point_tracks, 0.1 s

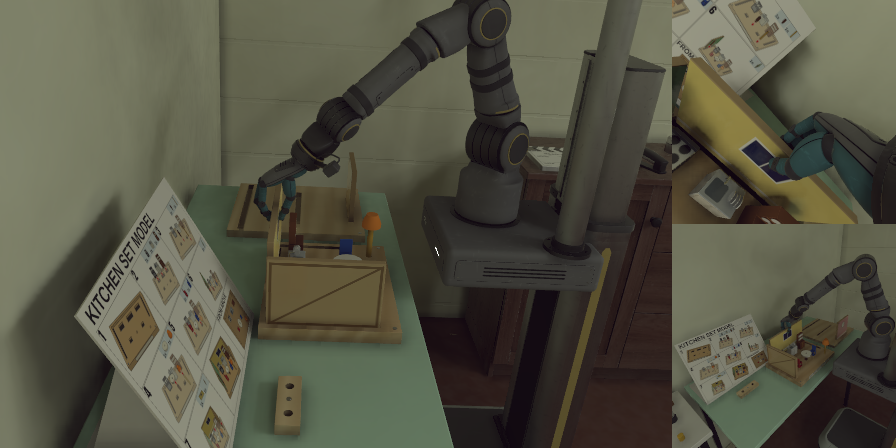R -114 -18 1191, -7 89 45, -100 -5 -5, 8, tips 13 30 104, 18 50 105, 4 50 104. Base. Camera 621, 6 -91 -41
0: (276.6, 153.6, 1.137)
1: (282.0, 214.0, 1.192)
2: (267.2, 213.2, 1.190)
3: (0.013, 0.030, 0.104)
4: (0.018, 0.050, 0.105)
5: (0.004, 0.050, 0.104)
base: (0.000, 0.000, 0.000)

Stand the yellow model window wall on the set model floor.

0: (276.9, 158.1, 1.137)
1: (280.2, 218.5, 1.190)
2: (269.5, 218.0, 1.189)
3: (0.014, 0.039, 0.101)
4: (0.018, 0.044, 0.103)
5: (0.004, 0.046, 0.102)
